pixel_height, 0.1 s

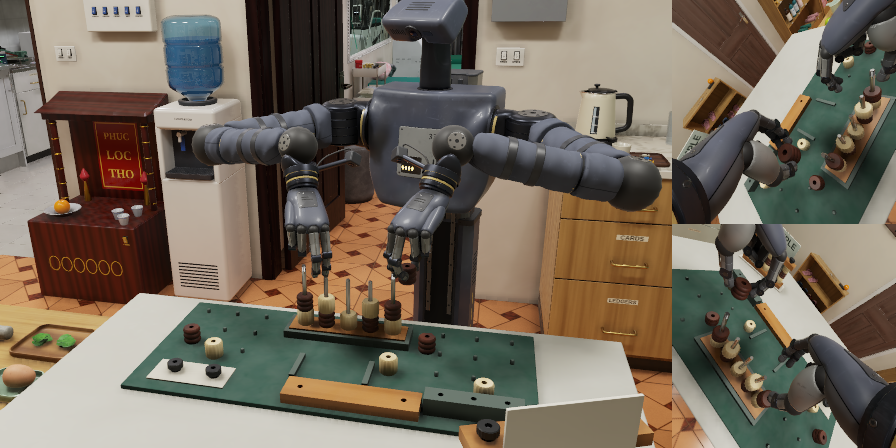R -42 472 1077, 0 100 0, 18 0 -98, 48, tips 15 15 124, 24 78 125, 6 78 125, -10 39 64, -22 40 56. L 114 452 1005, 0 100 0, 67 0 74, 25, tips 15 -25 124, 24 -65 125, 6 -65 125, -10 -43 56, -22 -42 51. Base. Camera 630, -1 35 94, 100 2 0

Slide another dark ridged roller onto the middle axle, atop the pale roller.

R295258173500510500501t500500500i500500500m500500500r500500502l501500502 L381249200500500500485t500490498i499504499m500506498r500500500l500500500 B500500500
